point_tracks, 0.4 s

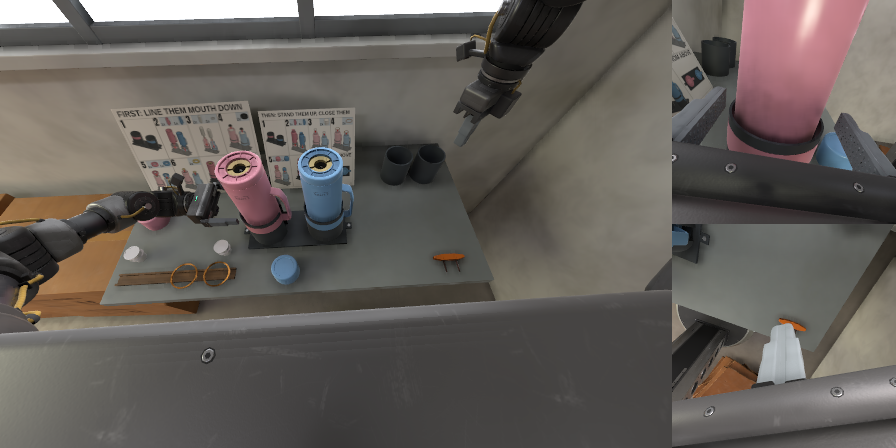R 272 -184 484, 0 50 87, 78 -55 32, 0. L -280 -59 642, 100 0 0, 1 87 -49, 110. Base. Camera 694, 0 -49 -87
0: (495.4, 79.4, 0.380)
1: (458.0, 139.9, 0.481)
2: (463.5, 136.0, 0.487)
10: (195.4, 202.6, 0.642)
11: (232.3, 222.0, 0.610)
12: (241.8, 184.6, 0.674)
base: (0.000, 0.000, 0.000)

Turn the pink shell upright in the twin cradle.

0: (495.5, 79.4, 0.380)
1: (458.0, 140.0, 0.481)
2: (463.6, 136.0, 0.488)
10: (214.6, 202.1, 0.642)
11: (252.6, 221.5, 0.610)
12: (260.1, 184.1, 0.674)
